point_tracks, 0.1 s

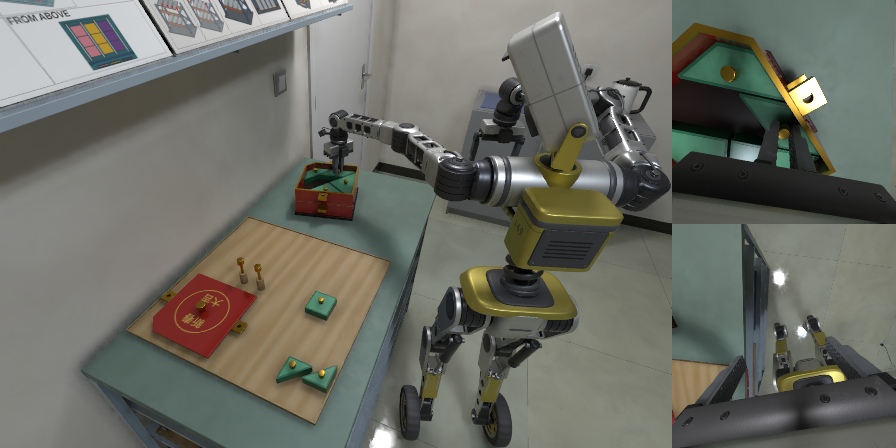R 479 -196 1085, -2 78 62, 100 5 -4, 110. L 8 -217 1416, -2 78 62, 81 -35 47, 15. Base. Camera 1664, 2 -78 -62
0: (502.8, 121.9, 1.011)
1: (469.2, 158.4, 1.088)
2: (512.1, 160.3, 1.083)
10: (337.7, 141.2, 1.342)
11: (340.4, 167.7, 1.424)
12: (333.5, 170.1, 1.408)
base: (0.000, 0.000, 0.000)

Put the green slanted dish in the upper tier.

0: (502.8, 121.8, 1.011)
1: (469.2, 158.3, 1.087)
2: (512.1, 160.3, 1.083)
10: (337.7, 141.2, 1.342)
11: (341.5, 167.4, 1.426)
12: (332.5, 170.5, 1.405)
